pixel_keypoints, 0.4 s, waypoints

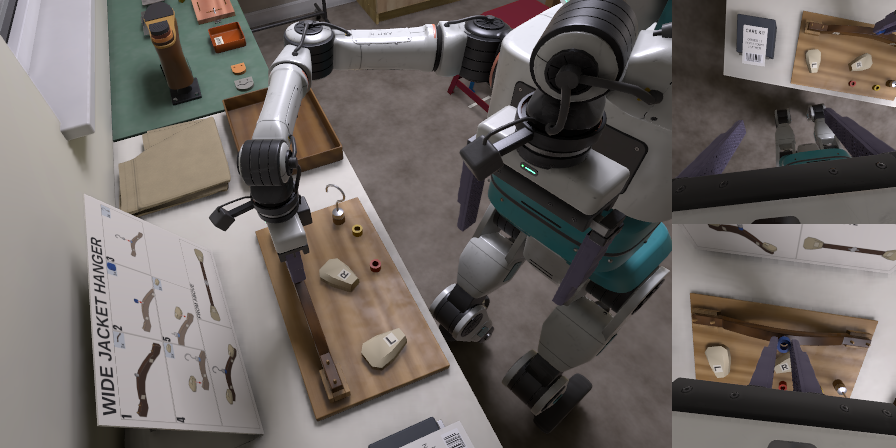R -72 80 833, 9 63 77, -34 -71 62, 21. L 206 34 545, 9 63 77, -61 -58 54, 128. Base. Camera 820, -9 -63 -77

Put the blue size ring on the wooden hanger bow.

R447505507461573514458561498 L699434500 B500500500
